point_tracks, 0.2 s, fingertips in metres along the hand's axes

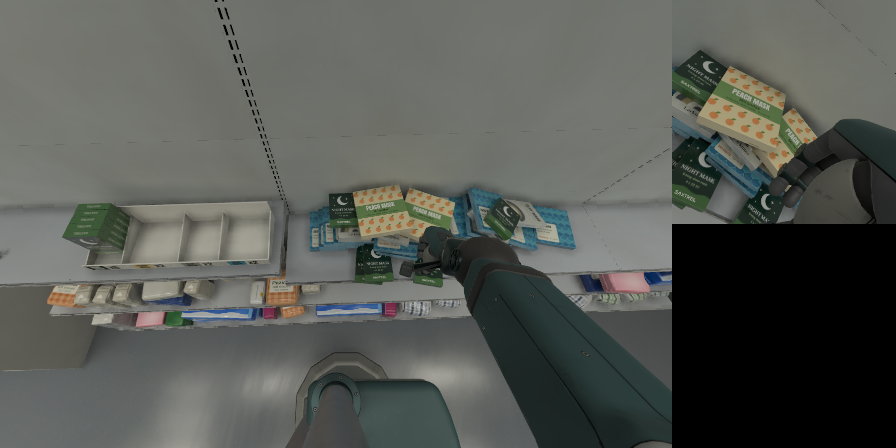R 192 84 564, -3 59 81, 20 -79 59, 25, tips 15 27 125, 21 66 125, 4 67 125. Base. Head 90 62. Camera 890, 0 -47 -88
0: (442.1, 230.0, 0.468)
1: (422.2, 270.1, 0.551)
2: (422.2, 252.4, 0.577)
3 thumb: (0.015, 0.027, 0.125)
4 index: (0.021, 0.066, 0.125)
5 middle: (0.004, 0.067, 0.125)
base: (0.000, 0.000, 0.000)
head: (1.569, 1.081)

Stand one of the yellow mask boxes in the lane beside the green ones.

0: (441.8, 230.0, 0.467)
1: (422.0, 270.0, 0.551)
2: (422.0, 252.5, 0.577)
base: (0.012, 0.000, -0.001)
head: (1.567, 1.081)
